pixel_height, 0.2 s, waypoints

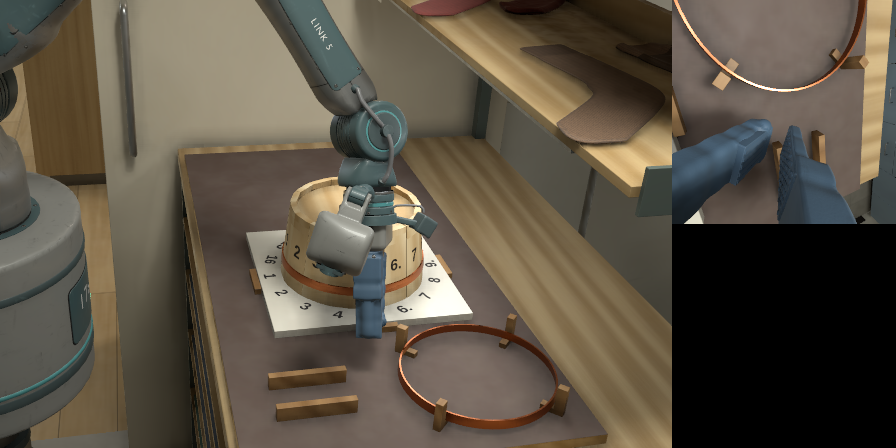R 71 616 903, 5 93 -36, -19 -34 -92, 13. Base. Camera 701, 2 46 89, 100 -5 0

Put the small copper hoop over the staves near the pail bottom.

R376334083501520501500 B500500500
